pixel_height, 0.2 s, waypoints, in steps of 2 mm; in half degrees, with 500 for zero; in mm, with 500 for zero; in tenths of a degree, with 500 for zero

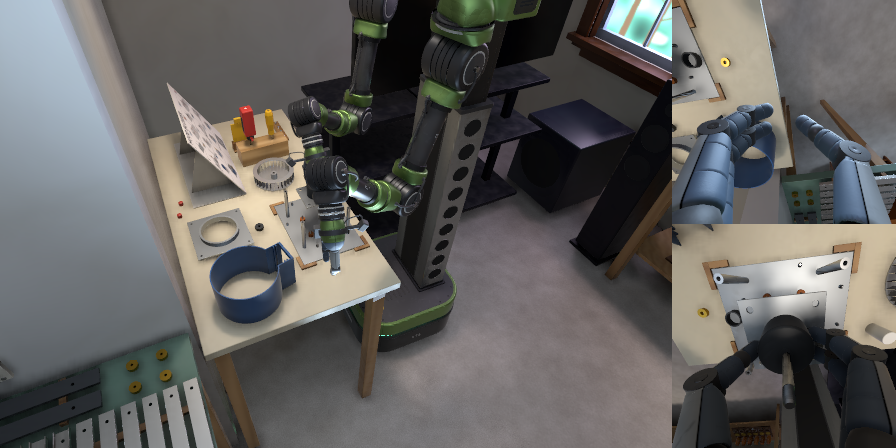R -57 892 1044, 0 100 0, -40 0 92, 49, tips 0 -32 145, 12 34 147, -12 34 147. L -5 838 695, 0 100 0, 16 0 -99, 25, tips 0 22 146, 12 -20 147, -12 -20 147. Base. Camera 1867, 0 71 70, 100 -1 0

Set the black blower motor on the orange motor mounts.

R316208440501500500485t500533487i500470491m500470491 L331262515500501500501t500501500i500500500m500499500 B501499500
